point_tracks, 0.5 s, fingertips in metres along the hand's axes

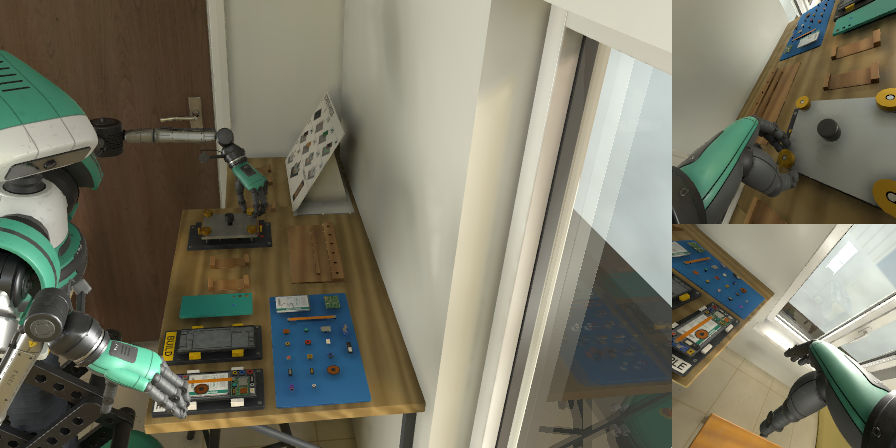R -302 284 984, -2 88 48, 99 -4 13, 96, tips 15 -12 123, 21 106 124, 4 106 125, -13 107 122, -28 104 102. L -251 -40 1828, -2 88 48, -78 -31 54, 37, tips 15 -21 124, 24 -73 125, 6 -73 126, -10 -40 65, -21 -39 59. Base. Camera 1761, 3 -87 -48
0: (133.5, 343.2, 0.926)
1: (105.4, 405.5, 0.976)
2: (181.1, 399.7, 0.991)
3 thumb: (0.015, -0.012, 0.123)
4 index: (0.021, 0.106, 0.124)
5 middle: (0.004, 0.106, 0.125)
6 ring: (-0.013, 0.107, 0.122)
7 little: (-0.028, 0.104, 0.102)
10: (247.5, 171.8, 1.771)
11: (242.7, 206.4, 1.843)
12: (256.4, 212.2, 1.813)
13 thumb: (0.015, -0.021, 0.124)
14 index: (0.024, -0.073, 0.125)
15 middle: (0.006, -0.073, 0.126)
16 ring: (-0.010, -0.040, 0.065)
17 little: (-0.021, -0.039, 0.059)
base: (0.000, 0.000, 0.000)

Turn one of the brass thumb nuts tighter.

0: (133.5, 343.3, 0.926)
1: (105.4, 405.6, 0.976)
2: (181.1, 399.8, 0.991)
10: (247.2, 165.9, 1.752)
11: (241.6, 201.4, 1.822)
12: (257.0, 206.5, 1.796)
16 ring: (-0.010, -0.040, 0.066)
17 little: (-0.021, -0.039, 0.060)
